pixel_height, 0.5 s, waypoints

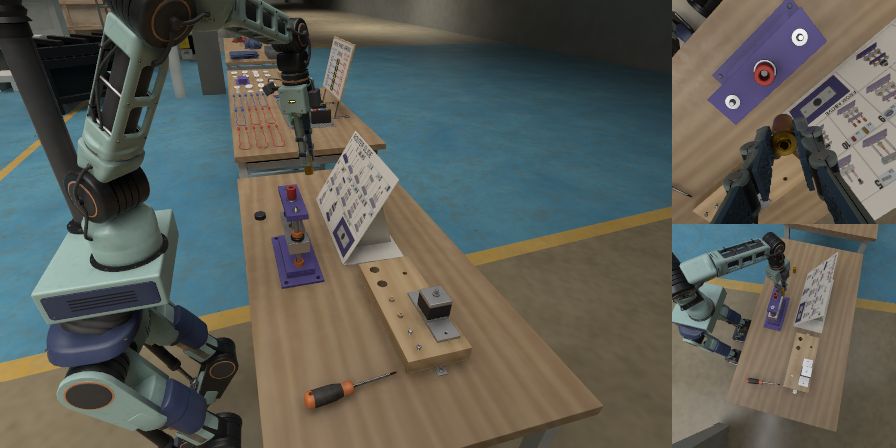R -73 366 914, 10 99 2, 22 -4 98, 22. Base. Camera 699, 0 53 85, 100 0 0

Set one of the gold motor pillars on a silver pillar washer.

R290156309493398506489 B500500500
